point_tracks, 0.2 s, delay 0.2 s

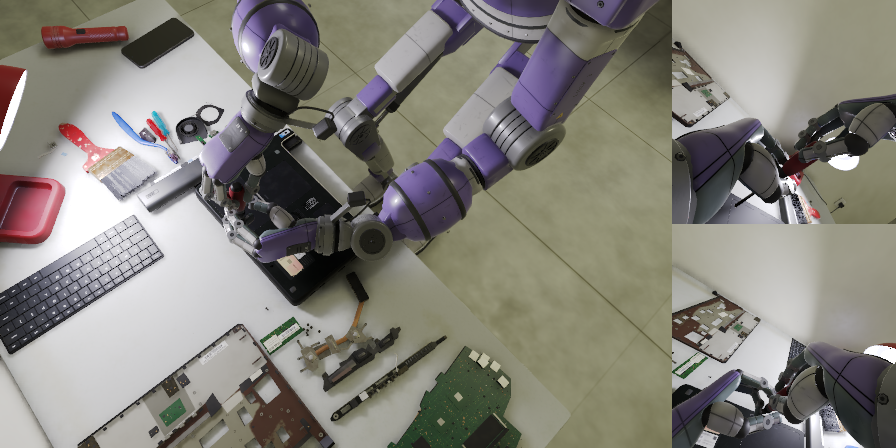R -148 -43 726, -9 49 87, -82 46 -34, 8, tips 24 37 122, 24 58 124, 5 60 123, -10 43 55. L -162 -25 766, -80 -56 24, 60 -67 45, 10, tips 15 -30 124, 21 -55 126, 4 -54 125, -10 -34 99. Base. Camera 788, 8 -45 -89
0: (229.3, 144.4, 0.622)
1: (245.7, 190.5, 0.731)
2: (229.5, 198.4, 0.721)
3: (0.024, 0.037, 0.122)
4: (0.024, 0.058, 0.124)
5: (0.005, 0.060, 0.123)
6: (-0.010, 0.043, 0.055)
10: (292.2, 249.9, 0.738)
11: (240.5, 201.2, 0.773)
12: (227.7, 213.3, 0.759)
13: (0.015, -0.030, 0.124)
14: (0.021, -0.055, 0.126)
15: (0.004, -0.054, 0.125)
16: (-0.010, -0.034, 0.099)
base: (0.000, 0.000, 0.000)

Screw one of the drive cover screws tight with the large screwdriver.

0: (229.5, 145.1, 0.623)
1: (243.8, 191.5, 0.731)
2: (232.5, 197.9, 0.724)
3: (0.014, 0.052, 0.116)
4: (0.022, 0.054, 0.122)
5: (0.005, 0.051, 0.119)
10: (292.1, 250.0, 0.738)
11: (240.3, 201.4, 0.773)
12: (227.7, 213.3, 0.759)
13: (0.015, -0.029, 0.124)
15: (0.004, -0.055, 0.125)
16: (-0.010, -0.035, 0.099)
